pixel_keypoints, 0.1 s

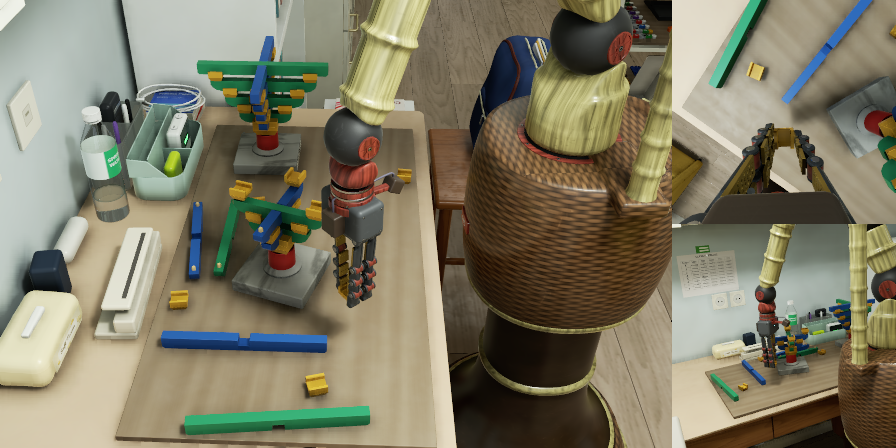R 24 99 1222, 0 80 61, -63 -47 62, 29. Camera 955, 0 -79 -61

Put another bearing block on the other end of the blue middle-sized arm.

R486473484492569492481560477
